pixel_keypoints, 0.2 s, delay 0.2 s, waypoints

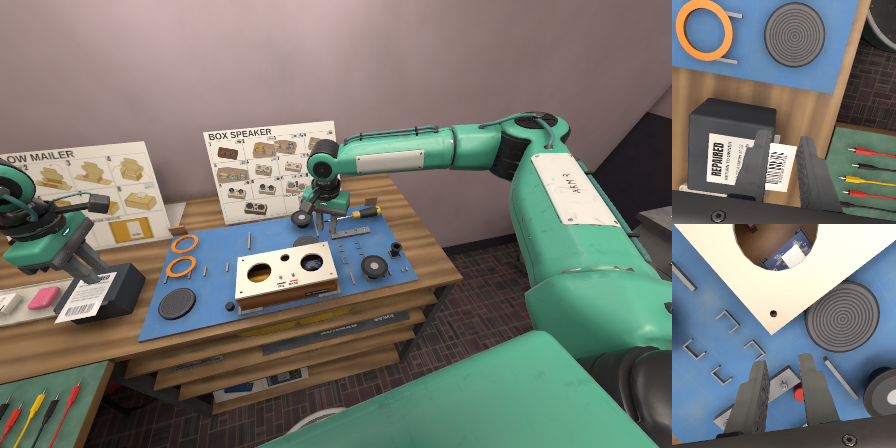R -25 11 656, -1 72 70, -97 -18 18, 24. L -477 94 465, 0 72 69, 24 67 -70, 22. Base. Camera 573, 0 -72 -70

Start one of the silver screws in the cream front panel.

R511452625516502605504494615 L208506499254583501265557500 B500500500
